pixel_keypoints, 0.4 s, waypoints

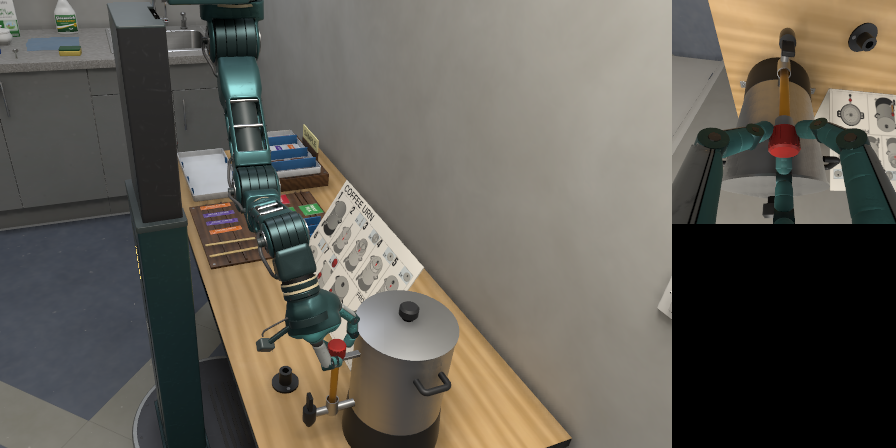R 0 220 1003, 34 66 67, -2 -71 71, 28, tips 0 -22 152, 19 11 152, -20 12 152. Base. Camera 1734, 6 -85 -52

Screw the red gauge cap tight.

R474597547491691513507675493t500505498i495497497m506496497 B500500500
